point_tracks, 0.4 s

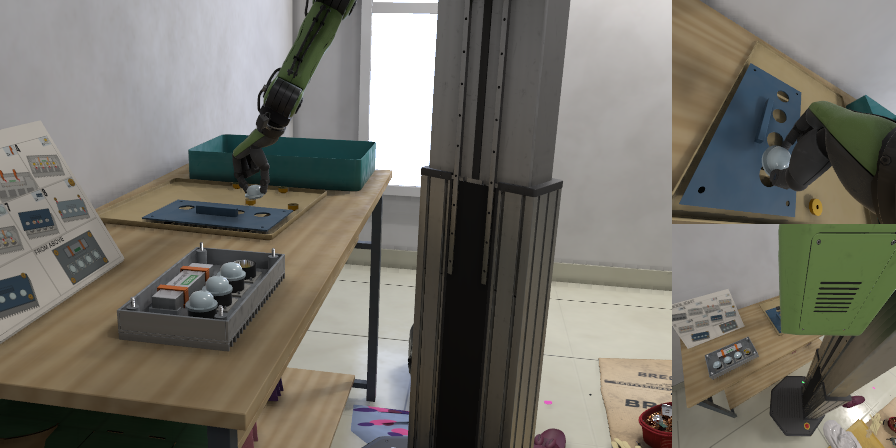R -185 -82 1587, 12 95 27, -85 -4 53, 19, tips 15 23 124, 15 68 125, 7 44 63, -10 42 56. Base. Camera 461, 2 -96 -28
0: (244.9, 134.1, 1.554)
1: (259.9, 186.8, 1.577)
2: (246.4, 186.5, 1.597)
3: (0.015, 0.023, 0.124)
4: (0.015, 0.068, 0.125)
5: (0.007, 0.044, 0.063)
6: (-0.010, 0.042, 0.056)
base: (0.000, 0.000, 0.000)

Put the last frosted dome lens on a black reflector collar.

0: (235.3, 138.0, 1.483)
1: (251.1, 192.0, 1.514)
2: (240.8, 193.1, 1.520)
3: (0.016, 0.032, 0.123)
4: (0.016, 0.059, 0.123)
6: (-0.010, 0.041, 0.057)
